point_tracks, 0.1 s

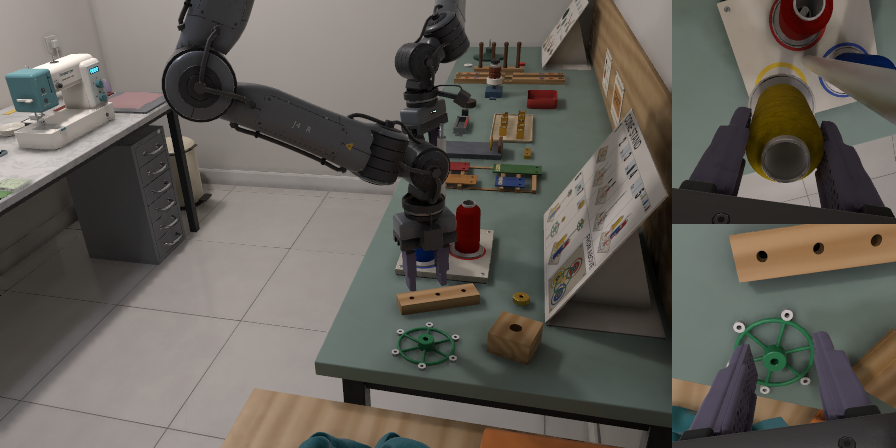R 155 94 1057, 9 90 42, 98 -17 14, 44. L 195 -128 1279, 18 91 37, -68 38 -63, 49. Base. Camera 688, -7 -88 -47
0: (422.9, 214.4, 1.007)
1: (407.3, 281.1, 1.053)
2: (442.7, 274.5, 1.062)
10: (421.6, 104.7, 1.235)
11: (419.0, 166.8, 1.258)
12: (438.3, 156.1, 1.301)
base: (0.000, 0.000, 0.000)

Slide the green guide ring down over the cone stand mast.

0: (426.0, 243.0, 0.988)
1: (407.5, 305.5, 1.044)
2: (445.5, 304.5, 1.039)
10: (421.7, 104.6, 1.235)
11: (419.9, 166.3, 1.259)
12: (437.6, 156.6, 1.298)
